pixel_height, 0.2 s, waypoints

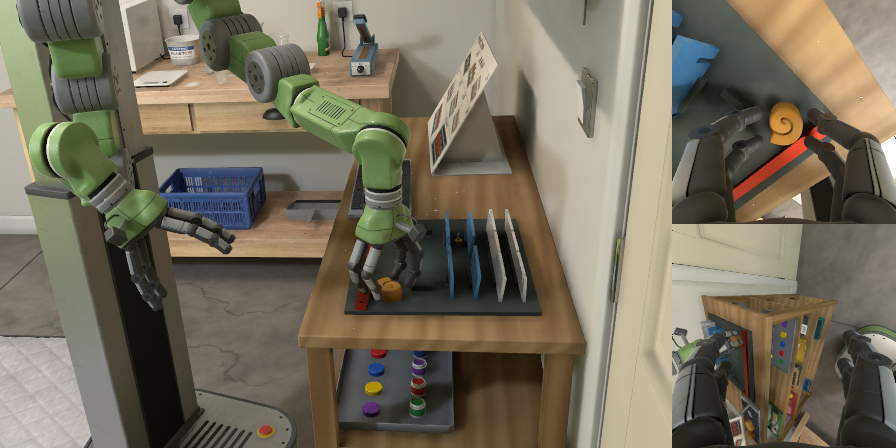R -256 511 965, 60 80 -2, -80 60 -1, 126, tips 18 -74 147, 18 74 147, -18 74 147, -18 -74 147. L 49 609 1061, 0 100 0, -81 0 -59, 49, tips 19 33 147, 18 -33 146, -18 -33 146, -18 33 147. Base. Camera 640, -3 42 91, 100 6 0

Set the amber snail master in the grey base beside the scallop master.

R190269128500500500500i500500500 L386283030500500500501t500500500i500500500m500500500r500500500
